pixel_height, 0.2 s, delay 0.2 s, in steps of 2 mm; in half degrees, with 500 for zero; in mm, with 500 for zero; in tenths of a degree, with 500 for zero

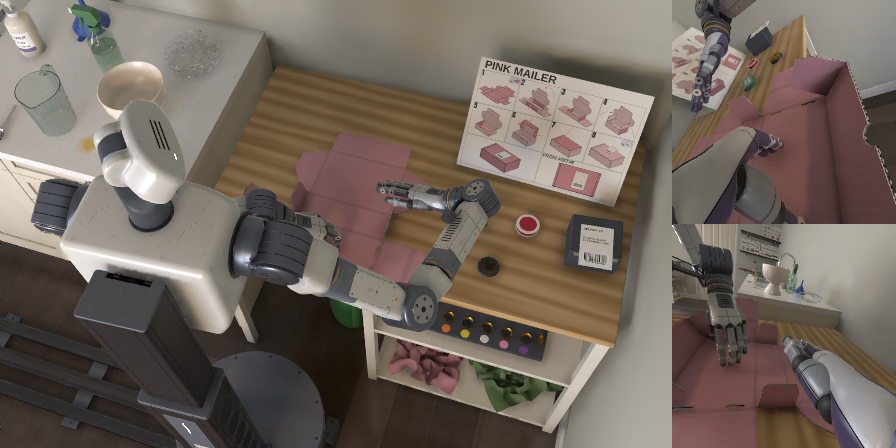R 66 1516 940, -48 86 -15, -67 -25 70, 30, tips 56 104 74, 27 143 97, 4 154 102, -17 145 98, -40 120 89. L -162 1569 893, -1 100 -3, -99 -1 -13, 96, tips 15 13 123, 21 -104 125, 4 -107 125, -12 -107 121, -28 -105 102. Base. Camera 2399, -6 85 52, 100 7 0

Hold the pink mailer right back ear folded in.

R392219440478509523500t500501500i500500500m500500500r500500500l499502497 L314246414501524500500t500499501i500498499m500500500r500500500l499499500
